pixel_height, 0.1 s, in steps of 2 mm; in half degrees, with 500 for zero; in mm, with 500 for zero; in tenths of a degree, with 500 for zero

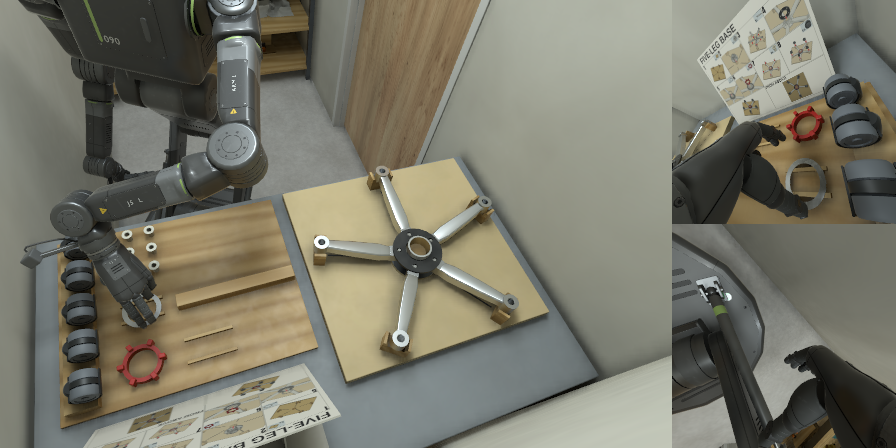R -568 1288 980, 65 54 54, -68 72 10, 96, tips 15 -12 123, 21 106 124, 4 106 125, -12 107 122, -28 104 102. L -328 871 339, 1 100 -2, -69 2 72, 92, tips 15 7 125, 24 -101 125, 6 -101 125, -10 -40 66, -22 -39 60. Base. Camera 1776, 9 84 54, 99 -11 0

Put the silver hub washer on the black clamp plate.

Rt500500500i500500500m500500500r500500500l500500500 L133302451t500500500m500500500r500500500l500500500 B500500500
